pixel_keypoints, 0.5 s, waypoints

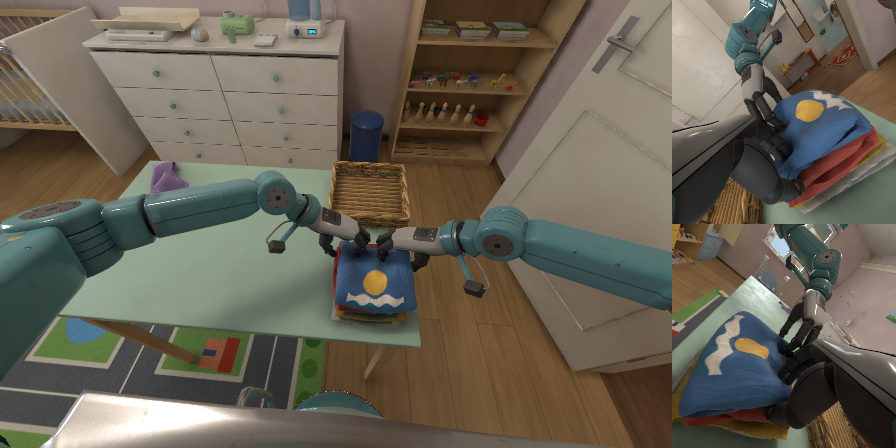R 133 84 571, -15 55 82, -88 -46 15, 40, tips 15 19 124, 21 75 125, 4 75 125. L 22 64 588, 15 61 78, -99 10 11, 40, tips 15 -19 124, 21 -74 125, 4 -74 125. Base. Camera 1380, 0 -61 -79

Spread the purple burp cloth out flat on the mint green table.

R581513502571563503548546501t500500500i500500500m500500501 L499490503496540502518537503t500500500i500500500m500500500 B500501500
